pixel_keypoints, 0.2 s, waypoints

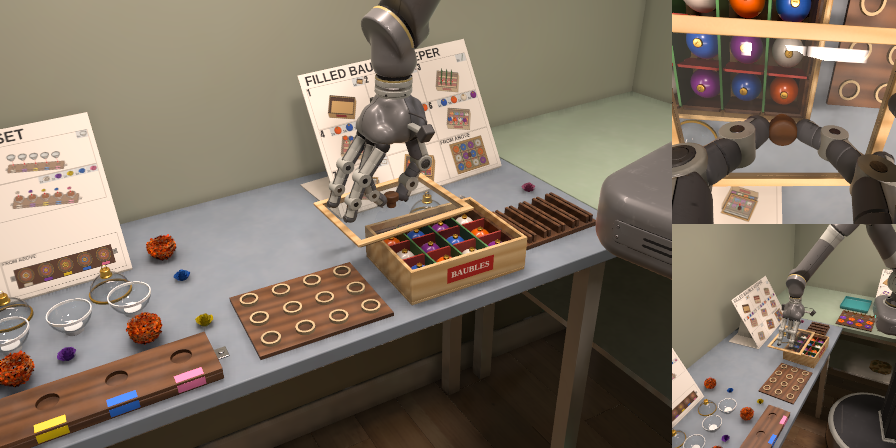R 95 -55 1134, 2 87 48, -89 23 -38, 20, tips 0 -24 176, 30 95 176, 0 19 178, -30 95 176. Base. Camera 1455, -7 -87 -49

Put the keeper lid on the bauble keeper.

R582355492586452489574456494t500509497i500500500m500485494r500500500 B500500500
